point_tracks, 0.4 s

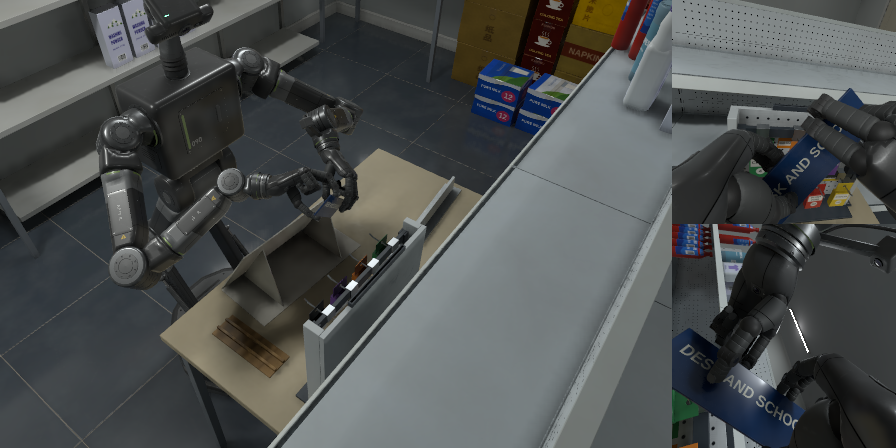R -23 -49 1243, 76 63 -12, 63 -77 -8, 55, tips 16 8 124, 23 79 125, 7 79 125, -10 43 56, -22 42 51. L -12 -51 1323, -29 96 2, -88 -27 39, 24, tips 15 -39 124, 21 -81 126, 4 -75 125, -9 -33 67, -20 -34 61. Base. Camera 1279, 0 -70 -71
0: (286.3, 170.3, 1.257)
1: (314.9, 214.6, 1.246)
2: (335.1, 189.7, 1.240)
3: (0.016, 0.008, 0.124)
4: (0.023, 0.079, 0.125)
5: (0.007, 0.079, 0.125)
6: (-0.010, 0.043, 0.056)
7: (-0.022, 0.042, 0.051)
10: (344.1, 156.4, 1.321)
11: (322.5, 200.4, 1.332)
12: (337.9, 204.9, 1.314)
13: (0.015, -0.039, 0.124)
14: (0.021, -0.081, 0.126)
15: (0.004, -0.075, 0.125)
16: (-0.009, -0.033, 0.067)
17: (-0.020, -0.034, 0.061)
base: (0.000, 0.000, 0.000)

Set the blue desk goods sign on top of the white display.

0: (286.2, 170.3, 1.256)
1: (316.8, 212.3, 1.245)
2: (333.1, 192.1, 1.240)
3: (0.017, 0.024, 0.123)
4: (0.023, 0.072, 0.125)
5: (0.007, 0.072, 0.124)
7: (-0.021, 0.042, 0.051)
10: (344.2, 156.3, 1.321)
11: (326.7, 201.5, 1.327)
12: (333.8, 203.6, 1.319)
13: (0.020, -0.060, 0.115)
14: (0.023, -0.069, 0.125)
15: (0.004, -0.064, 0.122)
16: (-0.010, -0.034, 0.066)
17: (-0.019, -0.035, 0.060)
